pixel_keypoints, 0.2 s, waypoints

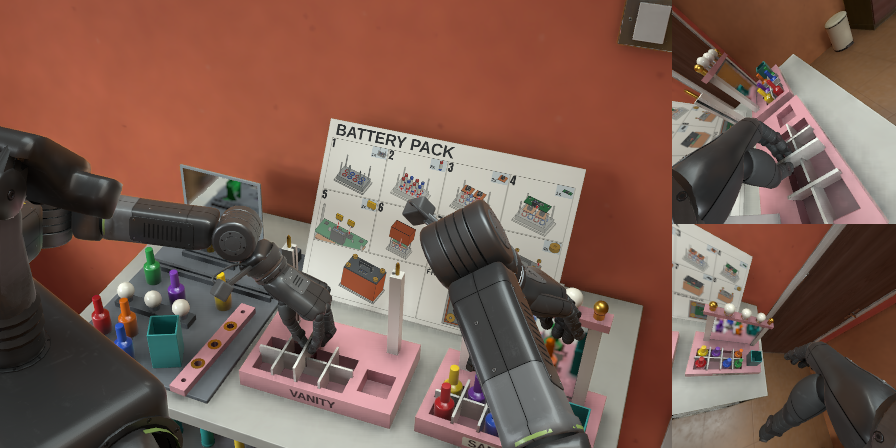R 207 137 985, 0 81 59, 85 -32 43, 96, tips 15 -12 123, 21 106 124, 4 106 125, -13 107 122, -28 104 102. L -44 194 1381, 9 79 60, -93 -15 34, 0, tips 15 -40 124, 23 -54 125, 6 -54 125, -10 -43 56, -22 -42 51. Camera 1039, -1 -80 -59

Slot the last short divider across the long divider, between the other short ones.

R689554500 L466593506468676503479679503t502488496i499507497m500505498r500500500l500500500
